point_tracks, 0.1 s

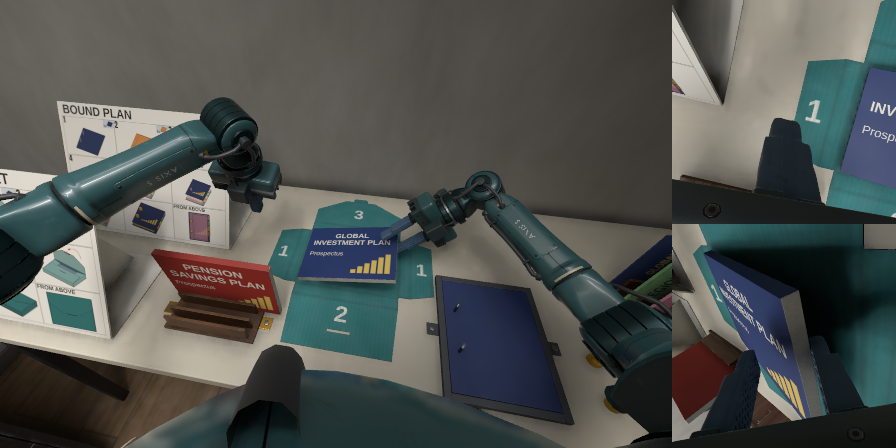R 125 39 645, -78 49 40, 63 62 47, 40. L -161 -38 596, -5 47 88, 98 20 -5, 0. Base. Head -10 46. Camera 550, 0 -70 -72
0: (441.9, 213.2, 0.597)
1: (384.2, 232.5, 0.630)
2: (398.9, 248.5, 0.659)
10: (242.6, 166.3, 0.490)
11: (260.6, 205.3, 0.595)
12: (251.0, 203.4, 0.596)
base: (0.000, 0.000, 0.000)
head: (-0.170, 0.800)

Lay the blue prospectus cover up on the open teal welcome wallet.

0: (442.7, 219.7, 0.609)
1: (386.0, 238.4, 0.643)
2: (400.3, 253.8, 0.671)
10: (242.5, 166.4, 0.490)
11: (260.6, 205.4, 0.595)
12: (250.8, 203.4, 0.596)
